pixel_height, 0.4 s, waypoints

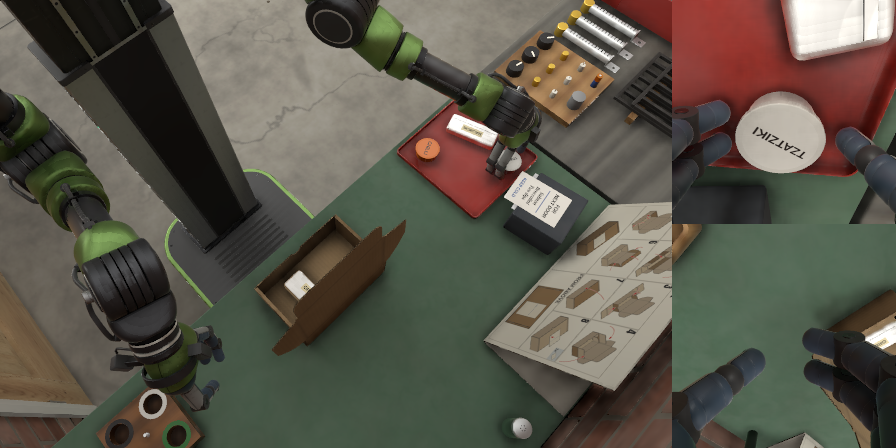R -214 741 73, 15 99 -5, -16 7 99, 24, tips 0 -21 145, 12 20 146, -12 20 146. L 353 965 549, 10 99 -10, 72 0 70, 68, tips 0 43 145, 12 -43 146, -12 -42 147. Base. Camera 989, -4 92 38, 100 4 0

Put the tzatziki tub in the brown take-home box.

R210370248500500500501t500500500i500499500m500500500 L508159024500500500488t500493500i500507500m500507500 B500500500
